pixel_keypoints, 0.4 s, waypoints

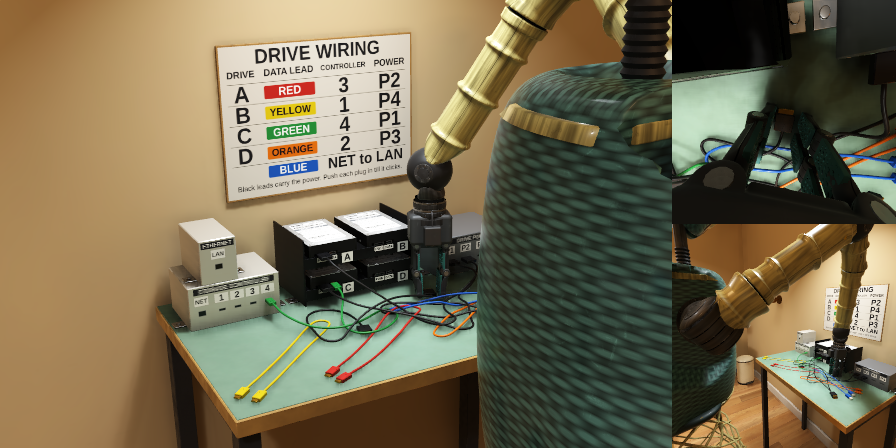R 184 120 1583, 3 97 25, 100 -4 1, 31. Base. Camera 619, -3 -95 -30

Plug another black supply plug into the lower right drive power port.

R592500499577588499606587499
